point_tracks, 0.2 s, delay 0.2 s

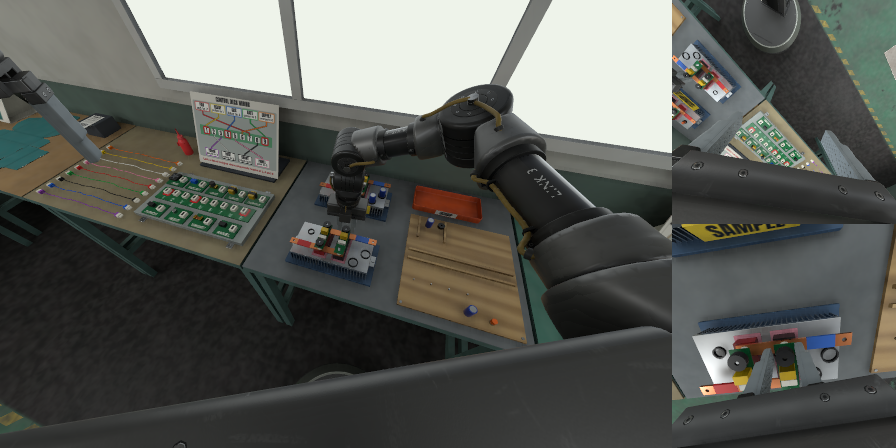R 33 10 738, 0 61 79, 98 17 -13, 30. L -366 -75 274, 0 61 79, -94 28 -22, 110. Base. Camera 1533, 0 -61 -79
0: (346.9, 200.2, 0.643)
1: (337.8, 224.7, 0.741)
2: (353.1, 227.3, 0.735)
10: (-132.7, 32.5, 0.179)
11: (-41.9, 172.4, 0.260)
12: (92.2, 148.9, 0.288)
base: (0.000, 0.000, 0.000)

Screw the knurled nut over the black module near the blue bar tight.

0: (346.0, 200.4, 0.643)
1: (339.2, 227.7, 0.734)
2: (350.0, 224.7, 0.741)
10: (-132.7, 32.8, 0.179)
11: (-41.9, 172.6, 0.260)
12: (92.2, 149.0, 0.288)
